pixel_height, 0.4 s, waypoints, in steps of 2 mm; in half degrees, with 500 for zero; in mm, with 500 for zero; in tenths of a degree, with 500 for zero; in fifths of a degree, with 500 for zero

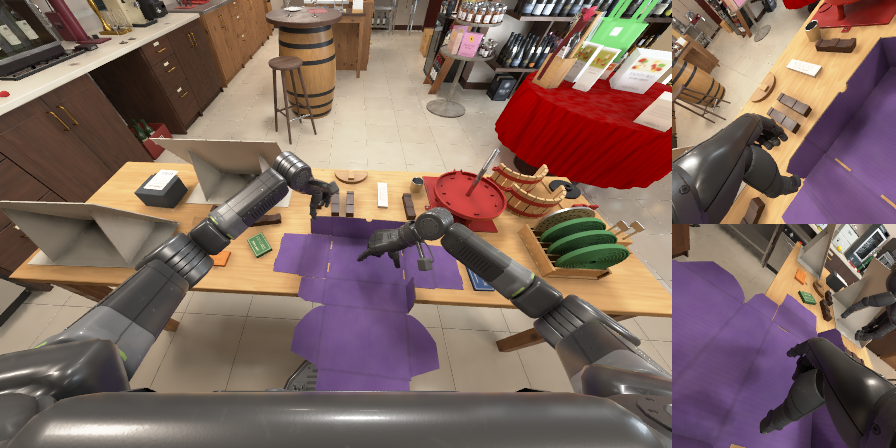R 130 612 334, 1 100 -1, -98 1 19, 72, tips 15 -12 123, 15 106 124, 7 43 74, -10 40 66, -21 39 60. L -52 546 489, -4 99 -13, -45 -13 -89, 56, tips 15 -12 124, 21 -82 125, 4 -83 125, -12 -83 122, -28 -85 109. Base. Head 0 52. Camera 1465, 0 79 62, 100 0 0

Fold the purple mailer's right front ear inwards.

R376267406501500501501t500499500i501500500m500500500r500500499l500500500 L316205456496463501499t500500500i500500500m500500500r500501500l500500500 B501500500 E503497
